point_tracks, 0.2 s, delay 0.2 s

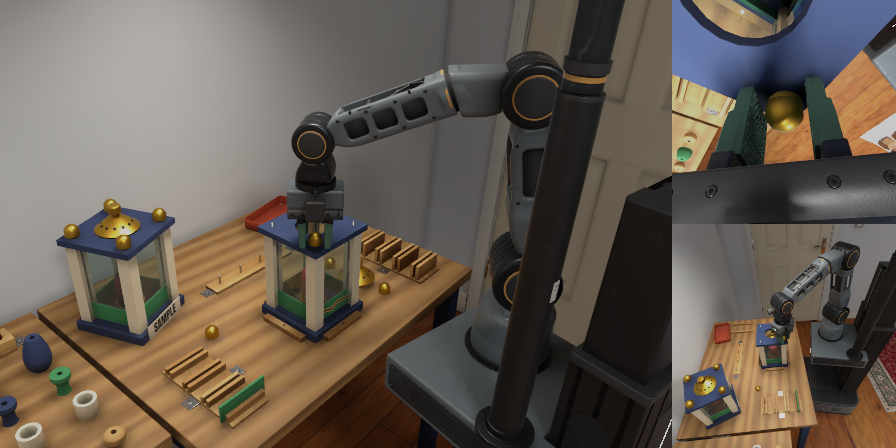R -37 25 1032, -3 88 48, 100 1 3, 33. Base. Camera 1516, 2 -88 -48
0: (314.8, 175.0, 0.975)
1: (299.4, 236.6, 1.031)
2: (328.9, 236.9, 1.033)
base: (0.000, 0.000, 0.000)

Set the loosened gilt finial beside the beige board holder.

0: (314.9, 175.1, 0.975)
1: (306.2, 230.8, 1.051)
2: (322.4, 243.2, 1.013)
